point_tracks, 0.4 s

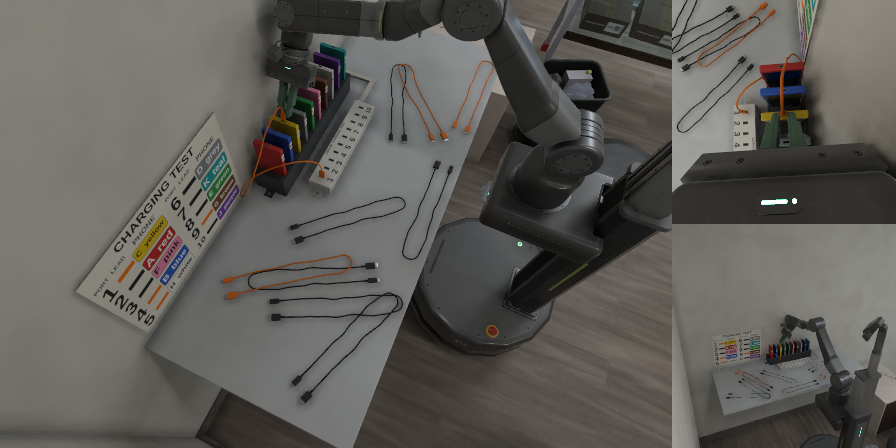R -126 -280 1037, -22 82 52, -91 -36 18, 11. Base. Camera 991, 0 -46 -89
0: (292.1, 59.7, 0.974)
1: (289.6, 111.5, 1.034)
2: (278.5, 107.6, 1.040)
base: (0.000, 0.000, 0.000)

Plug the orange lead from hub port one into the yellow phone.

0: (292.6, 64.0, 0.986)
1: (288.2, 114.3, 1.047)
2: (281.1, 111.8, 1.051)
